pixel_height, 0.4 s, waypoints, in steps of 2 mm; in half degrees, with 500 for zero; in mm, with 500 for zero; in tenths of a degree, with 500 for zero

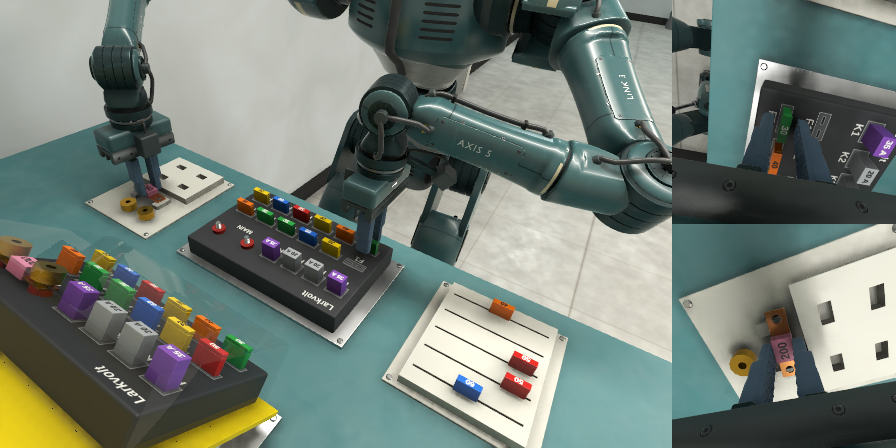R -310 435 642, 0 100 0, 62 0 78, 19. L 76 403 484, 0 100 0, -54 0 -84, 22. Base. Camera 1265, 4 61 79, 100 -7 0

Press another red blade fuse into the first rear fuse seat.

R146159444500498500481 L397241444500500500500
